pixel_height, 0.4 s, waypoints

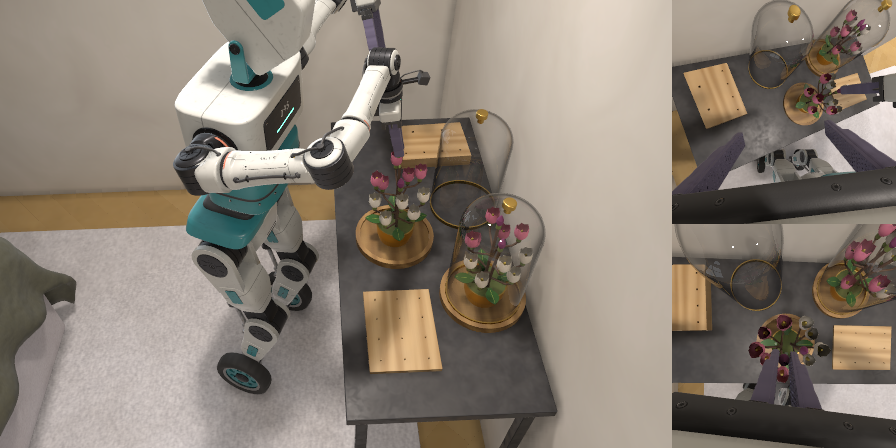R 147 1001 1127, 20 98 -2, -8 -1 -100, 16. L 103 892 1387, 21 91 -37, -16 -34 -93, 128. Base. Camera 1336, -1 75 66, 100 1 0

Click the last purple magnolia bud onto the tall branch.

R400151315500500499496 L378054445500500500501 B500500500
